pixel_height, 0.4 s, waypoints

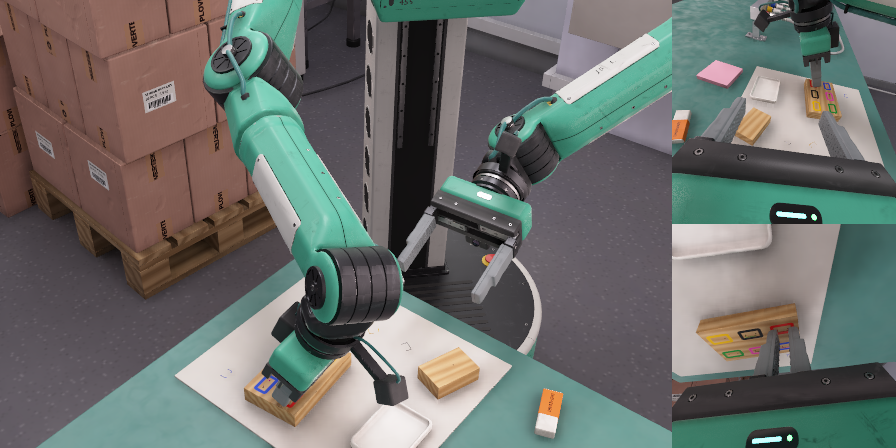R -54 716 645, -33 92 22, -56 -1 -83, 12. L 122 644 754, -54 34 -77, -82 0 58, 88. Camera 751, 0 60 80, 100 0 0

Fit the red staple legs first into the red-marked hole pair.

R288386036500500500503 L442273107500500500500
